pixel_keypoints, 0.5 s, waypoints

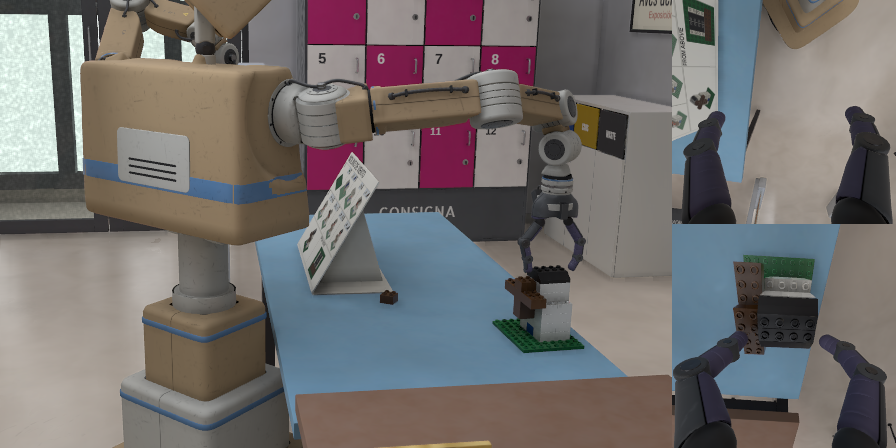R 426 81 1642, -1 97 25, 98 -4 20, 77, tips 0 -47 145, 0 46 146. L -273 -161 1982, -1 97 25, -92 9 -39, 126, tips 0 75 146, 0 -73 147. Base. Camera 629, 1 -97 -24

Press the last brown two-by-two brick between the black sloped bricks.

R682457522660549510695538533t500500501i500500501 L385324500t500501500i500500500 B500500500
